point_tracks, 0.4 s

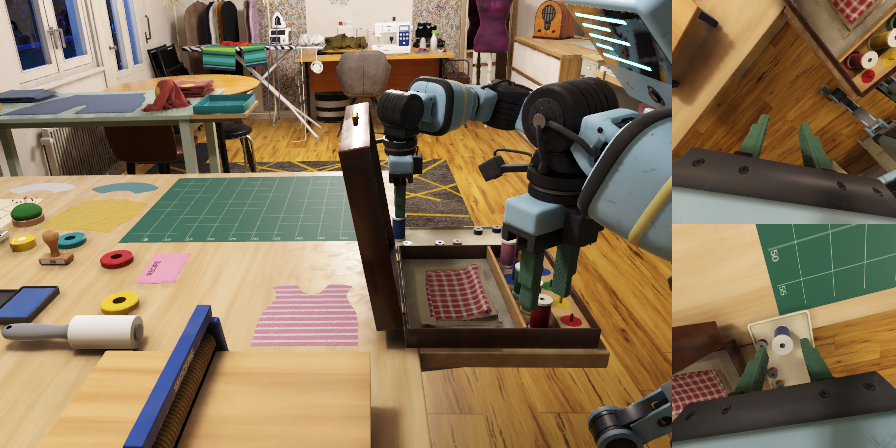R 135 -37 1189, 4 91 42, 6 -42 91, 46. L 245 79 656, 3 91 40, 88 -22 43, 42. Base. Camera 523, -3 -92 -40
0: (399.1, 151.3, 1.140)
1: (399.2, 211.9, 1.160)
2: (398.0, 199.8, 1.219)
10: (557.4, 194.3, 0.608)
11: (563.1, 283.0, 0.670)
12: (525.0, 297.6, 0.643)
base: (0.000, 0.000, 0.000)

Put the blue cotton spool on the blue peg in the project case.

0: (398.8, 162.4, 1.149)
1: (399.1, 222.3, 1.169)
2: (397.6, 209.8, 1.229)
10: (557.9, 194.5, 0.608)
11: (563.5, 283.2, 0.670)
12: (525.5, 297.8, 0.643)
